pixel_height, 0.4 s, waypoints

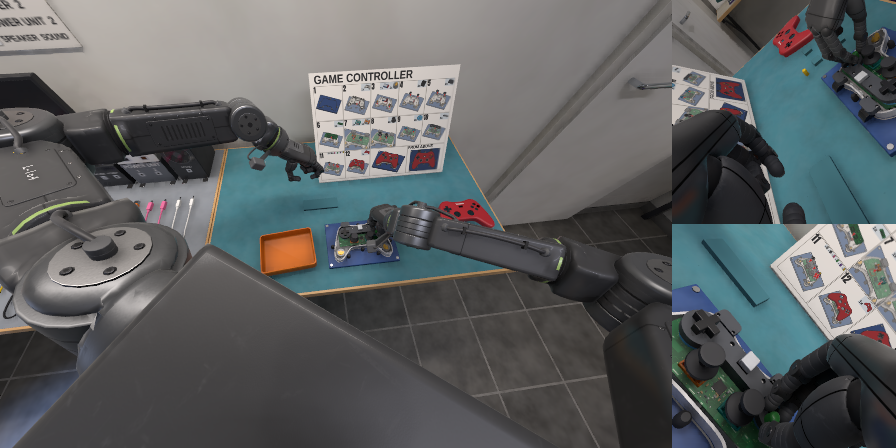R 110 518 294, 5 100 2, -29 -1 96, 6, tips 13 29 105, 20 48 105, 6 48 105, -8 34 53, -18 33 48. L -79 444 406, 0 100 -1, -98 0 -19, 13, tips 14 -21 90, 14 -56 91, 6 -36 62, -8 -33 56, -18 -33 49. Base. Head 29 59. Camera 566, 0 86 52, 100 0 0

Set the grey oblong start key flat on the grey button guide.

R377229052500500500501t500500500i500501500m500502500r500500501l500500501 L318186117470502494499t500498500i500500501m500500500r500499500l500500500 B500500500
